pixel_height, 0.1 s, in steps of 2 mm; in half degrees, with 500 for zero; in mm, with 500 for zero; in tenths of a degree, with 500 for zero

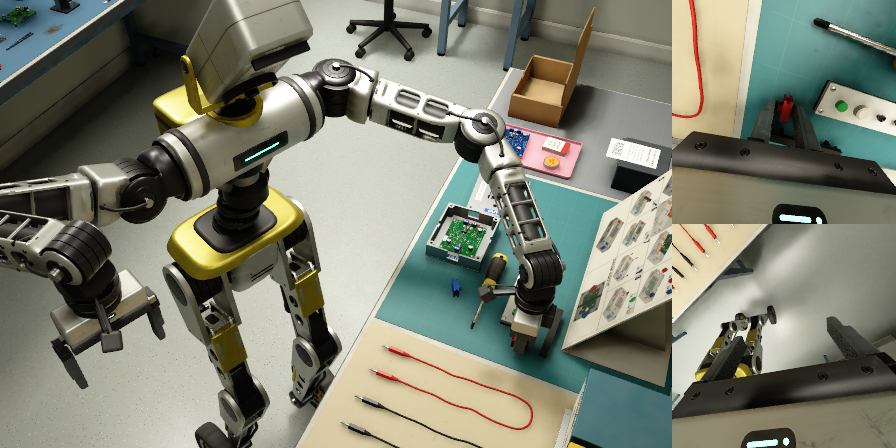R -318 806 553, 0 100 0, -76 0 -65, 110. L 335 1127 793, 0 100 0, 37 0 93, 26. Base. Camera 2005, -2 71 70, 100 2 0

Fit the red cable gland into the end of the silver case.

R119353599 L519341435500500500500 B500500500
